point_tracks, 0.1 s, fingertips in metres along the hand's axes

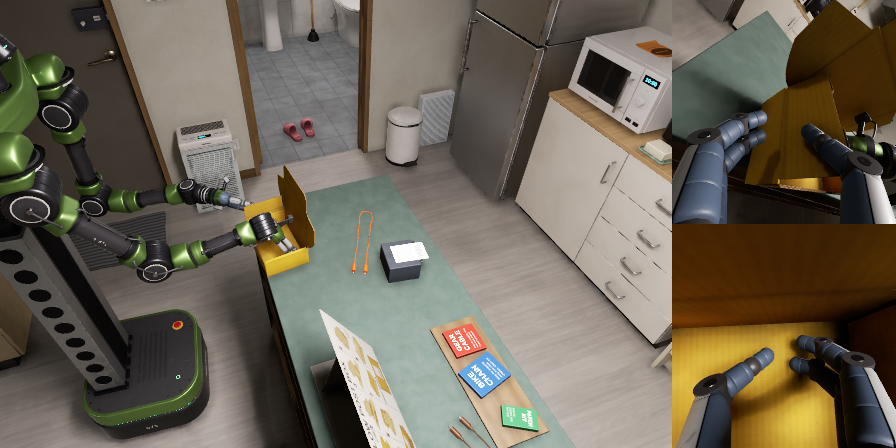R -171 82 1662, 41 52 75, 46 59 -66, 19, tips 0 -19 144, 12 22 146, -12 12 142. L -313 -65 1698, 92 25 31, 32 -1 -95, 37, tips 0 28 145, 12 -27 147, -12 -27 147. Base. Camera 2064, -2 -72 -69
0: (271.0, 228.7, 1.572)
1: (285.9, 242.2, 1.675)
2: (290.2, 248.9, 1.649)
3 thumb: (0.000, -0.019, 0.144)
4 index: (0.012, 0.022, 0.146)
5 middle: (-0.012, 0.012, 0.142)
10: (218.5, 197.0, 1.661)
11: (251.9, 205.2, 1.671)
12: (249.6, 206.0, 1.725)
13 thumb: (0.000, 0.028, 0.145)
14 index: (0.012, -0.027, 0.147)
15 middle: (-0.012, -0.027, 0.147)
base: (0.000, 0.000, 0.000)

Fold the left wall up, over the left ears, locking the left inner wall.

0: (271.0, 231.3, 1.578)
1: (285.1, 244.1, 1.684)
2: (290.2, 252.2, 1.653)
3 thumb: (0.000, -0.022, 0.145)
5 middle: (-0.012, 0.023, 0.147)
10: (222.9, 198.8, 1.635)
11: (255.5, 211.5, 1.659)
12: (252.0, 208.8, 1.712)
13 thumb: (0.000, 0.028, 0.146)
